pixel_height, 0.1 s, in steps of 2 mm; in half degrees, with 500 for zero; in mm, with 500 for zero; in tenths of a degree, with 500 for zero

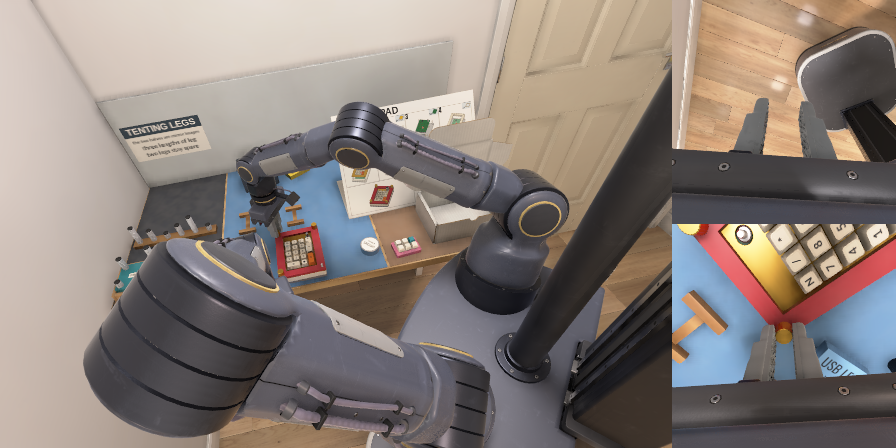R -236 682 662, 0 100 0, -35 0 -94, 15. L -181 615 325, 0 100 0, 90 0 43, 27. Base. Camera 1590, -7 71 70, 100 10 0

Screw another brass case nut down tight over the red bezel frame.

R276230453500500500511 L274329487 B500500500
